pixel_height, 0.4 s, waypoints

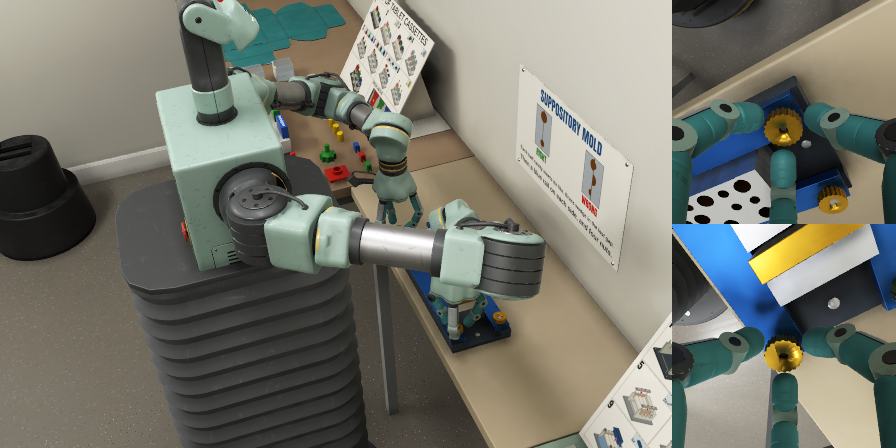R 121 1107 1098, 0 100 0, 73 0 -69, 29, tips 0 -23 146, 19 11 146, -19 12 146. L 26 1107 1415, 0 100 0, -30 0 95, 30, tips 0 23 146, 20 -12 146, -20 -12 146. Base. Camera 1164, -6 61 79, 100 10 0

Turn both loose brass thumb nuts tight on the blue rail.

R456323055500364500499t500500500i500500500m500500500 L396226051501431500491t500494500i495503500m503502500 B500500500
